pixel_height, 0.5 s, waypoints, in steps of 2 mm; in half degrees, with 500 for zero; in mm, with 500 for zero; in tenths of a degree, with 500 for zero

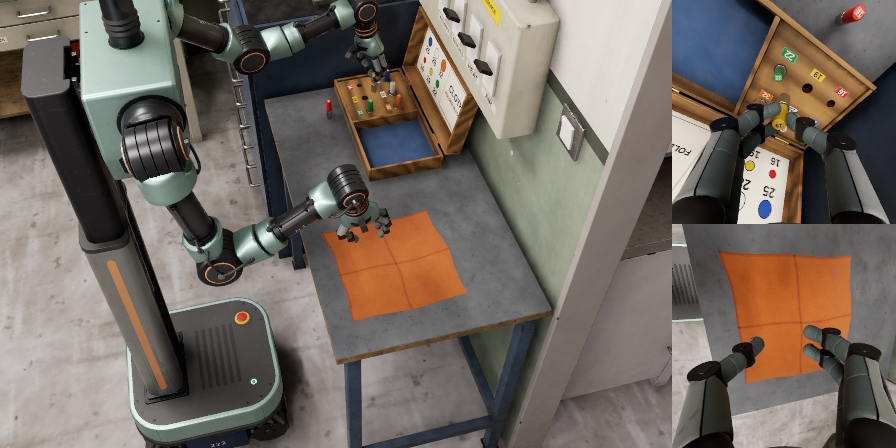R 32 1323 1098, 17 95 26, 94 -23 23, 43, tips 0 -31 145, 12 29 146, -12 29 146. L 65 1318 1675, 13 99 6, -67 5 74, 3, tips 0 9 145, 12 -11 147, -12 -11 147. Base. Camera 2267, -2 76 65, 100 3 0

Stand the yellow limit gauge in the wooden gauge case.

R366232472500500500501t500500500i500500500m500500500 L362078455500478499497t500490495i500508497m500509496 B500500500
